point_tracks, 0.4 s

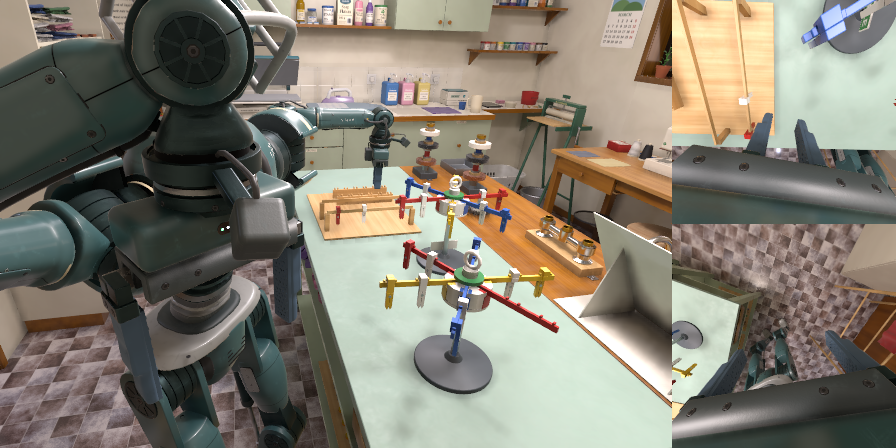R -86 89 317, -3 90 44, -70 30 -65, 110. L 133 -134 1331, -3 90 43, 1 43 -90, 32. Base. Camera 1511, 3 -90 -44
0: (207.6, 193.9, 0.265)
1: (288.7, 302.1, 0.360)
2: (139.7, 384.0, 0.275)
10: (378.7, 145.6, 1.279)
11: (376.6, 184.7, 1.307)
12: (375.0, 179.2, 1.354)
base: (0.000, 0.000, 0.000)

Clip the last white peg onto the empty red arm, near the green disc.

0: (208.0, 194.4, 0.265)
1: (288.9, 302.4, 0.360)
2: (140.0, 384.3, 0.275)
10: (367.4, 163.6, 1.379)
11: (367.1, 199.4, 1.409)
12: (363.4, 193.8, 1.455)
